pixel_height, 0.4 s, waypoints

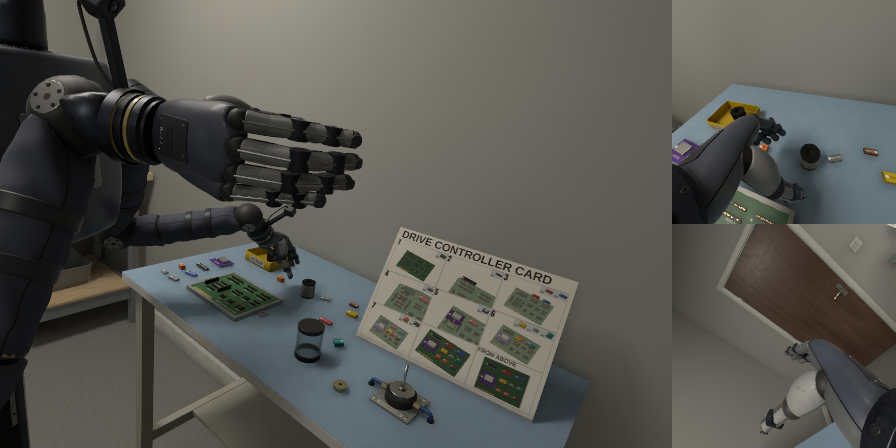R -12 35 378, 91 -2 42, 42 2 -91, 96, tips 15 -12 123, 21 106 124, 4 106 125, -13 107 122, -28 104 102. L -57 480 1099, 51 86 -3, -6 0 -100, 81, tips 15 2 124, 21 -95 125, 4 -94 126, -12 -95 122, -28 -96 106. Camera 567, 4 29 96, 99 -14 0

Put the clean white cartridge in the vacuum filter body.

R316134532500500500500 L309268086500500500499t500500500i500500500m500500500r500500500l500500500
